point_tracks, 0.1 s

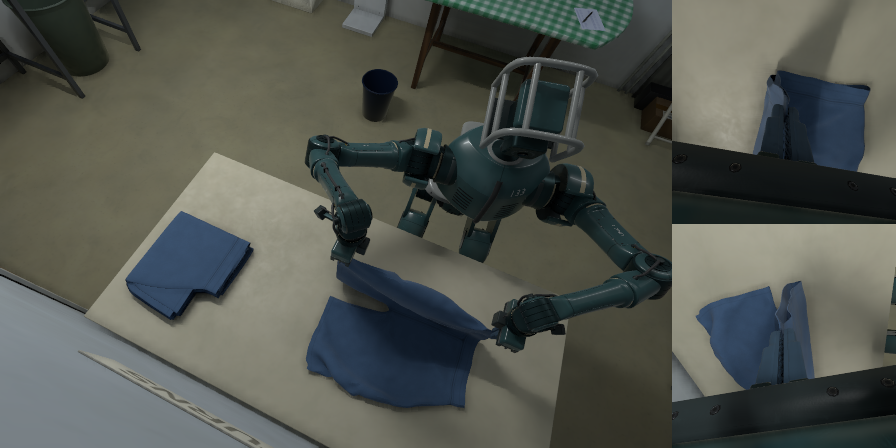R 27 81 933, -4 46 89, 41 -80 44, 3. L 420 286 958, -4 46 89, -41 80 -43, 4. Base. Camera 1915, 4 -47 -88
0: (349.3, 234.1, 0.827)
1: (343.8, 258.4, 0.928)
2: (347.3, 251.0, 0.938)
10: (517.7, 322.3, 0.852)
11: (494.8, 336.8, 0.953)
12: (496.8, 328.2, 0.963)
base: (0.000, 0.000, 0.000)

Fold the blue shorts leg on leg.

0: (346.8, 224.0, 0.839)
1: (341.8, 248.7, 0.941)
2: (345.2, 242.3, 0.950)
10: (511.3, 317.0, 0.857)
11: (488.9, 332.3, 0.958)
12: (491.5, 323.2, 0.969)
base: (0.010, -0.003, 0.032)
